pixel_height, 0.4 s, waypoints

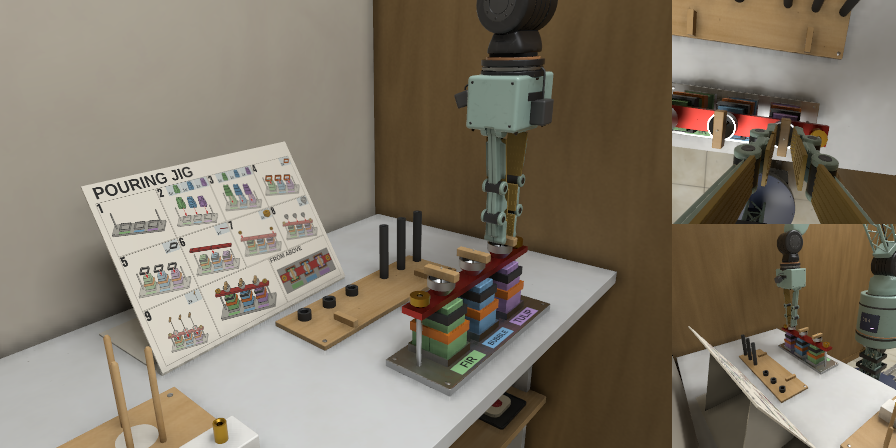R 260 296 825, 0 100 0, 69 0 72, 21. Camera 456, -1 32 95, 100 3 0

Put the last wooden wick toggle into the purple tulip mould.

R502193213500500500539
